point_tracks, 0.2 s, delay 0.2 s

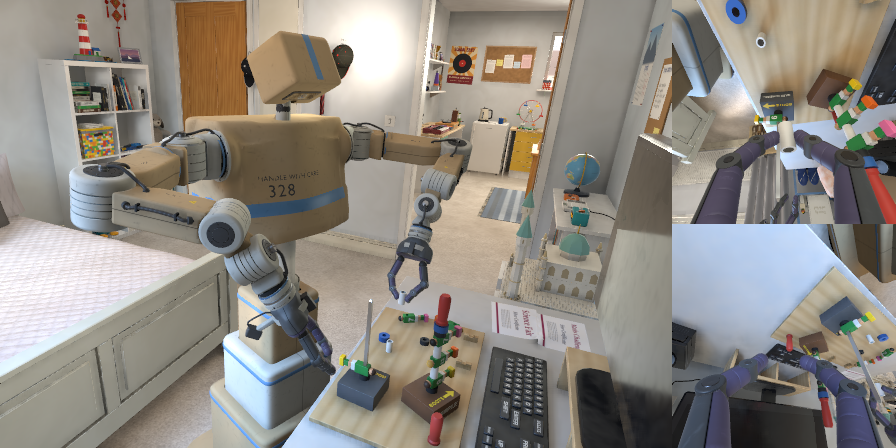R -15 243 778, 51 78 35, -13 -33 93, 36, tips 0 -26 146, 0 26 147. L 166 179 1084, -32 94 -16, 85 20 -49, 12, tips 0 18 145, 0 -11 146. Base. Camera 1464, 5 -94 -33
0: (290.1, 309.5, 0.736)
1: (328.2, 366.8, 0.752)
2: (324.9, 347.6, 0.804)
3: (0.000, -0.026, 0.146)
4: (0.000, 0.026, 0.147)
10: (414.4, 249.1, 1.102)
11: (406.8, 295.9, 1.076)
12: (394.9, 292.3, 1.091)
13: (0.000, 0.018, 0.145)
14: (0.000, -0.011, 0.146)
base: (0.000, 0.000, 0.000)

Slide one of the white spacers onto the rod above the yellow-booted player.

0: (290.0, 309.7, 0.736)
1: (328.1, 366.9, 0.752)
2: (324.8, 347.7, 0.804)
4: (0.000, 0.027, 0.147)
10: (400.1, 230.3, 1.026)
11: (391.4, 280.0, 1.001)
12: (383.3, 278.0, 1.009)
13: (0.000, 0.010, 0.143)
14: (0.000, 0.000, 0.141)
